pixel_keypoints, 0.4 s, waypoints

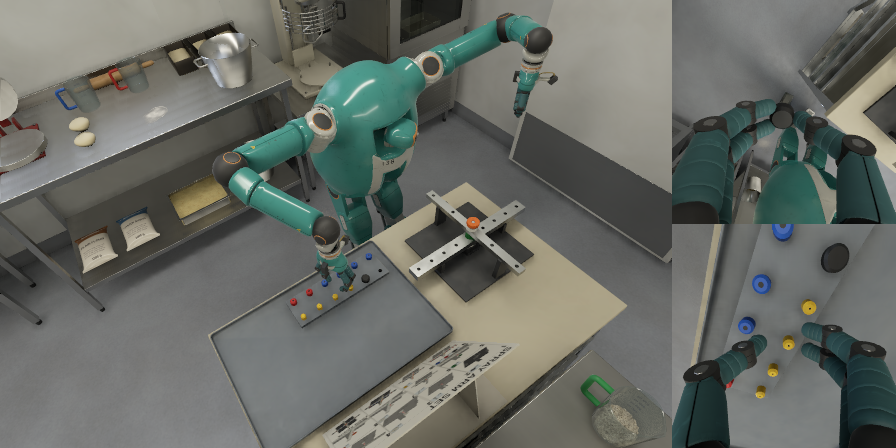R 0 167 1207, 11 64 76, 87 31 -39, 34, tips 0 -26 146, 12 25 146, -12 25 146. L 608 -378 1370, 10 65 76, -36 73 -58, 16, tips 0 17 145, 12 -16 146, -12 -16 146. Base. Camera 1099, -10 -64 -76

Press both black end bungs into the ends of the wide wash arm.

R494548500492580499505588501t500500500i500500501m500500501 L690279500680331503681326497t500487495i500510496m500512496 B502550520
